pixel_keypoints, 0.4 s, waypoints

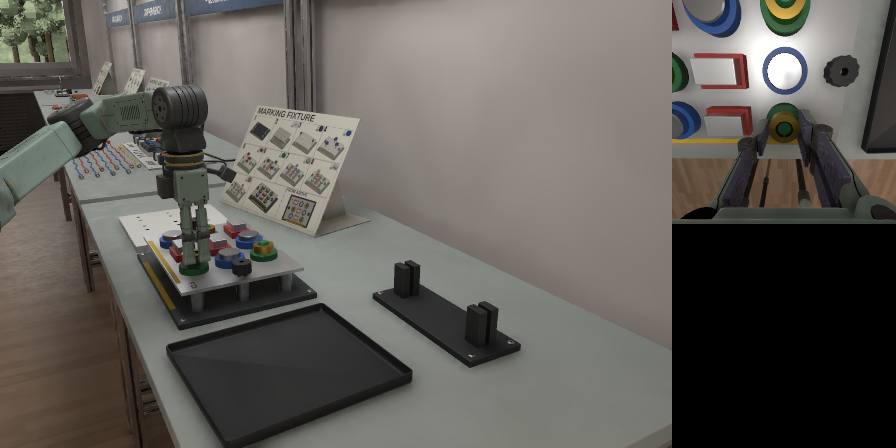R -252 43 991, 0 95 31, 48 27 -83, 36. Base. Camera 1305, 0 -95 -31

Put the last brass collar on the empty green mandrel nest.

R351443503354535499361548507 B500500500
